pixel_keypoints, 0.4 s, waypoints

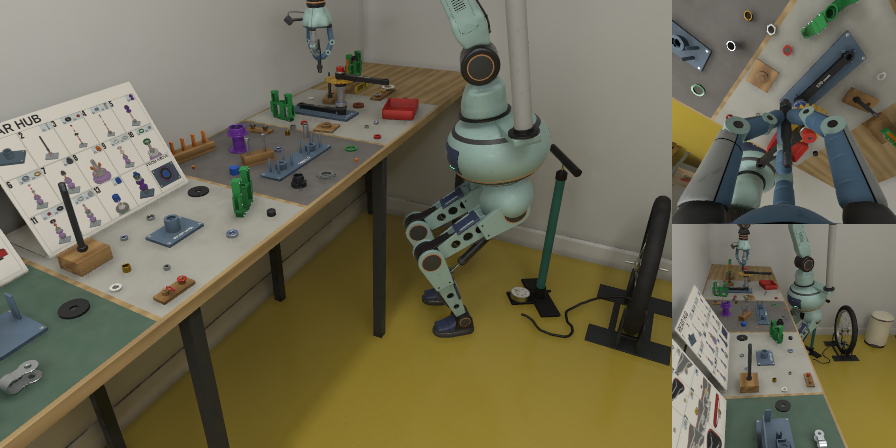R -55 -544 1738, 4 86 51, 33 -50 81, 6, tips 0 -8 146, 10 6 146, -10 6 146. Base. Camera 1428, -4 -86 -50

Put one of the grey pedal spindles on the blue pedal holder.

R473218435476280438476278435t500514491i481490487m520490487 B500500500
